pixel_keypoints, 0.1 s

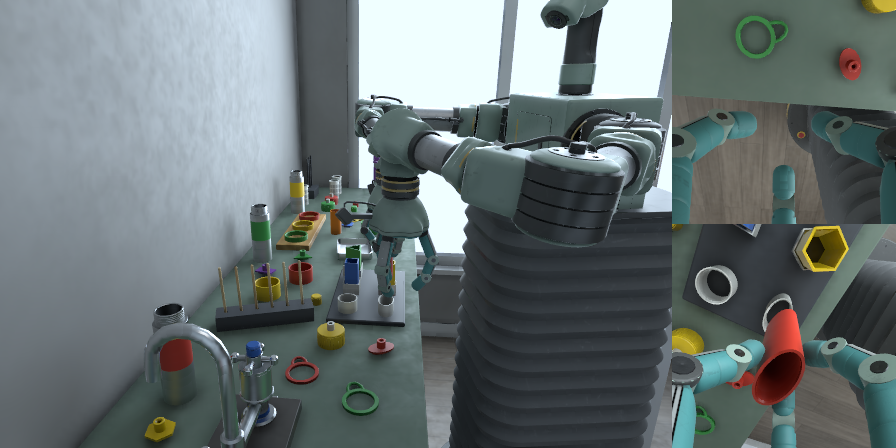R 119 53 1049, 3 95 32, 98 3 -17, 30, tips 0 -24 146, 19 11 146, -19 11 146. L 103 97 782, 1 95 31, -45 -27 85, 46, tips 0 31 146, 27 -16 146, -27 -16 146. Base. Camera 546, -2 -95 -31

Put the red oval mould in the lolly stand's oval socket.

R552484503544559500558559503t500507498i493494497m507494497 L562482501550575498570595503t500499500i500500500m500500500 B500500500
